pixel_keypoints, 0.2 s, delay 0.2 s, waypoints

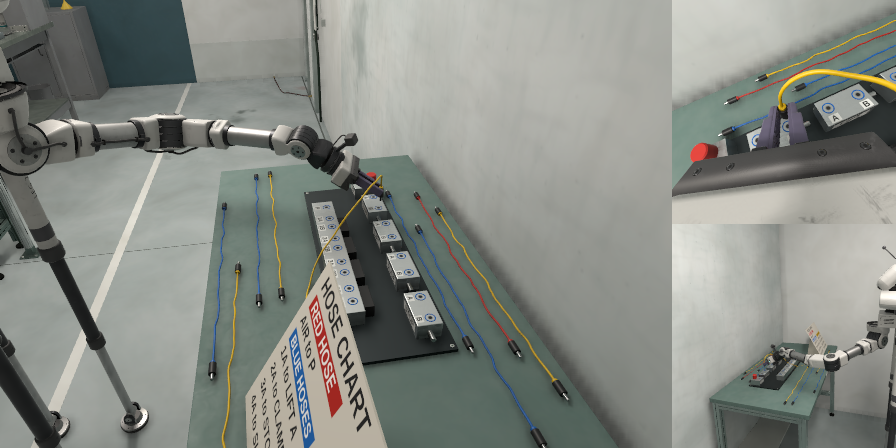R 106 -88 1131, 84 50 21, -10 53 -84, 12. Base. Camera 648, -2 -84 -55

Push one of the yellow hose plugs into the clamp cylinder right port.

R501413503540448499540453508
